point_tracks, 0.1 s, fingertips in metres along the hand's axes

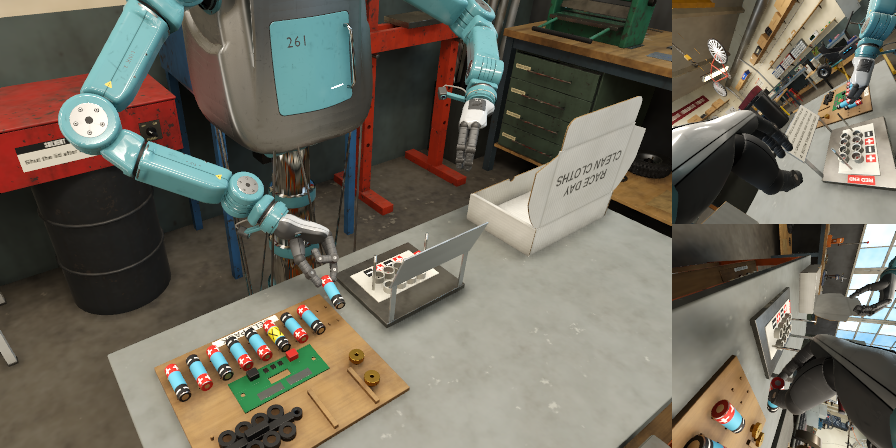R -22 103 961, 34 92 -18, 89 -26 38, 6, tips 15 32 124, 15 62 125, 7 44 66. L 267 -127 1044, -10 97 20, 23 -17 96, 30, tips 15 -24 124, 24 -69 125, 6 -69 125. Base. Camera 1557, 0 -83 -55
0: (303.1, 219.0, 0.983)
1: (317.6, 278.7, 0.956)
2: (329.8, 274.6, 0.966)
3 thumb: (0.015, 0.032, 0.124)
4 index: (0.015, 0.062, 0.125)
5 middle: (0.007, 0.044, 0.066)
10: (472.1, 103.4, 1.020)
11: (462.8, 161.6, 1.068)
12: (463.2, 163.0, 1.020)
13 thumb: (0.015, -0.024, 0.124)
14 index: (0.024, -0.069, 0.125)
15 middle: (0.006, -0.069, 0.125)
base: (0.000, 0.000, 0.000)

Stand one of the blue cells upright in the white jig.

0: (319.7, 199.0, 0.956)
1: (332.1, 261.0, 0.950)
2: (342.1, 258.1, 0.953)
3 thumb: (0.017, 0.050, 0.117)
4 index: (0.018, 0.043, 0.118)
5 middle: (0.007, 0.044, 0.063)
10: (472.2, 103.4, 1.020)
11: (462.9, 161.6, 1.068)
12: (463.2, 163.0, 1.020)
